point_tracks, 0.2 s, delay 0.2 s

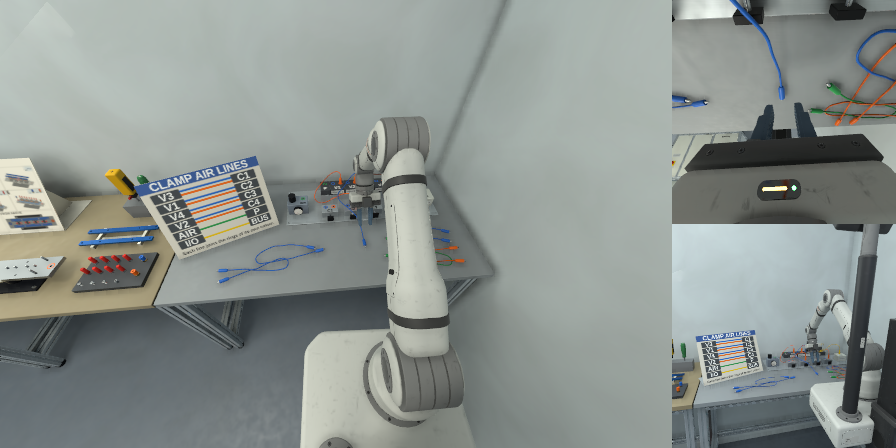R 115 -7 886, 7 91 40, 99 -11 9, 29. Base. Camera 755, 0 -65 -76
0: (363.6, 191.8, 0.838)
1: (358.0, 221.9, 0.884)
2: (370.1, 220.5, 0.888)
base: (0.000, 0.000, 0.000)

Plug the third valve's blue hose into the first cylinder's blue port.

0: (361.9, 198.9, 0.873)
1: (356.8, 228.8, 0.904)
2: (368.8, 227.6, 0.908)
